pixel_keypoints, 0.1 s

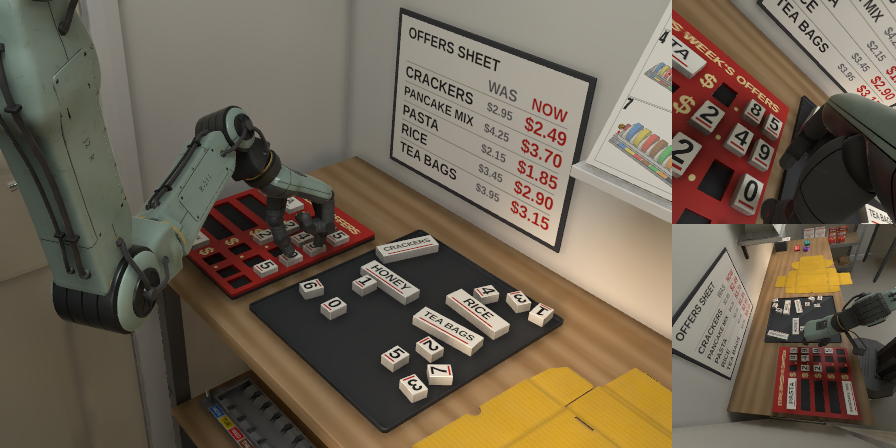R -56 32 1293, 6 90 44, 84 -28 46, 22, tips 19 28 148, 20 87 150, 8 52 88, -13 48 79. Camera 775, 2 -85 -53

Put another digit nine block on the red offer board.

R465454462458555471478546468t500499501i500499499m500500501r500500501
